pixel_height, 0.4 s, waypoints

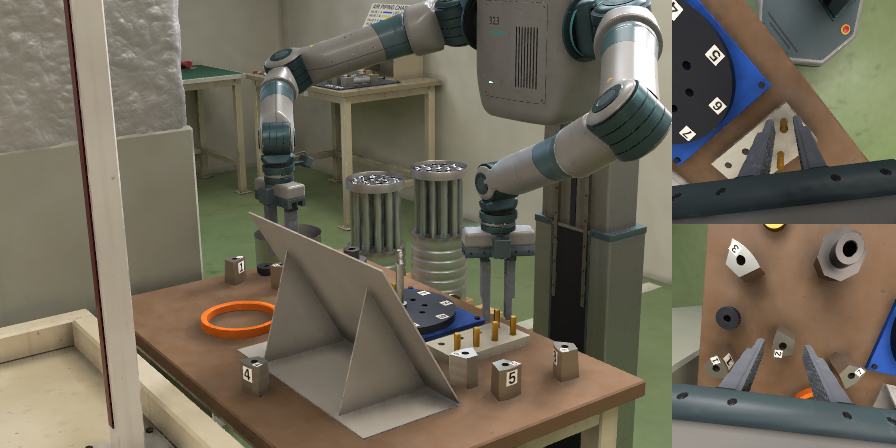R -137 645 2005, 0 100 0, 61 0 -79, 60. L 286 677 1703, 0 100 0, 100 0 2, 29. Base. Camera 725, -1 28 96, 100 3 0

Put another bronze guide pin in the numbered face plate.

R282253079500500500500 L496313045500500500478 B500500500
